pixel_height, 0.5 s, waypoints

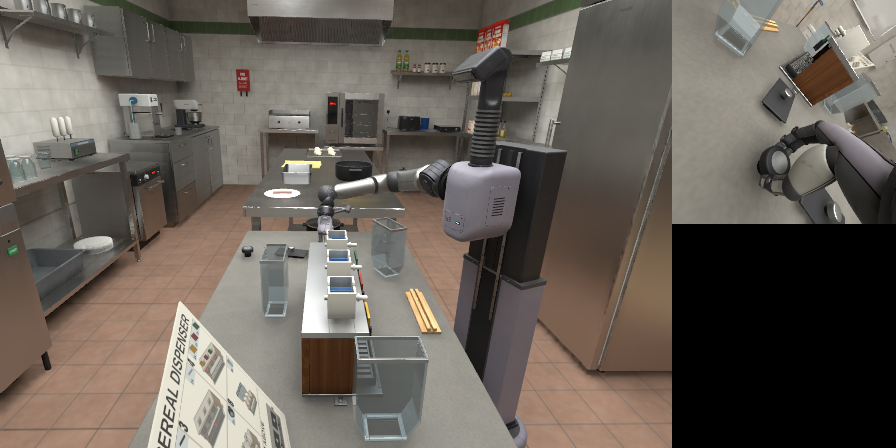R -21 535 1269, 0 100 0, -6 0 -100, 33, tips 13 15 105, 20 61 105, 5 61 105, -8 34 49. Base. Camera 563, 1 33 94, 100 -2 0

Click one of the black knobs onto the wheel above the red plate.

R328235079503497515485t503535487i498481494m500481493r500501498 B500500500
